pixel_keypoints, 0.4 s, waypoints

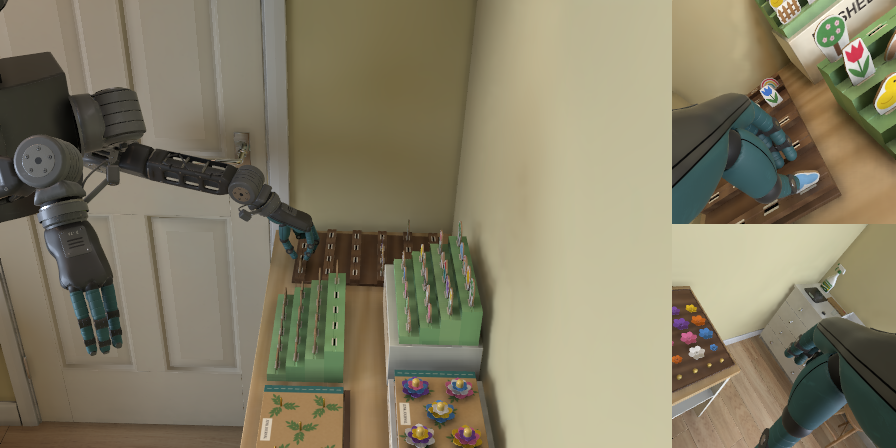R -326 129 1091, -1 85 53, 48 47 -74, 96, tips 15 -12 123, 21 106 124, 4 106 125, -13 107 122. L -87 73 1934, 11 85 52, -99 7 10, 15, tips 15 -31 125, 24 -62 126, 6 -62 125, -10 -40 66. Base. Camera 1151, 1 -85 -53

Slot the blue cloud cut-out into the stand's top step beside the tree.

R253529500 L457492506460553506468553506t500491500i499510500m500508500r500500500 B500500500
